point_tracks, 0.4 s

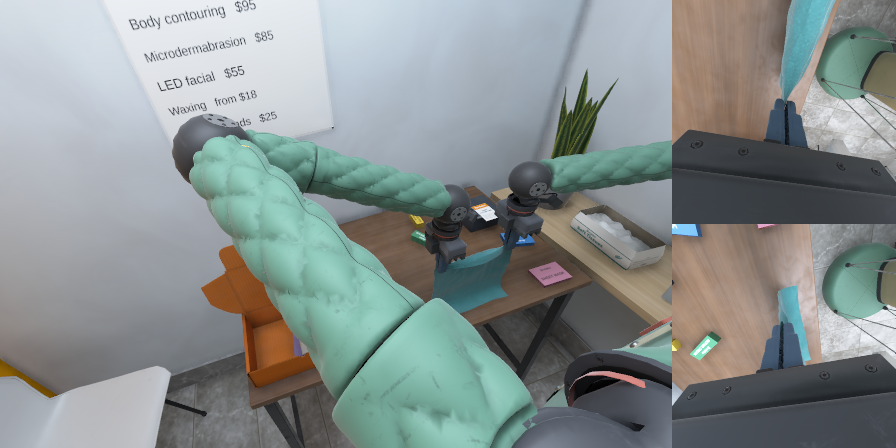R 480 55 880, 12 76 63, 29 58 -76, 2. L 280 115 847, 12 77 63, 29 58 -76, 2. Base. Camera 856, -12 -76 -64
0: (519.1, 208.6, 0.804)
1: (505.6, 240.5, 0.889)
2: (511.3, 245.6, 0.872)
10: (444.6, 232.2, 0.771)
11: (442.4, 268.9, 0.838)
12: (437.9, 263.2, 0.855)
base: (0.000, 0.000, 0.000)

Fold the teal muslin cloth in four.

0: (506.7, 208.5, 0.848)
1: (494.5, 238.5, 0.934)
2: (500.5, 244.0, 0.914)
10: (435.7, 231.1, 0.814)
11: (434.0, 265.7, 0.882)
12: (430.2, 260.8, 0.898)
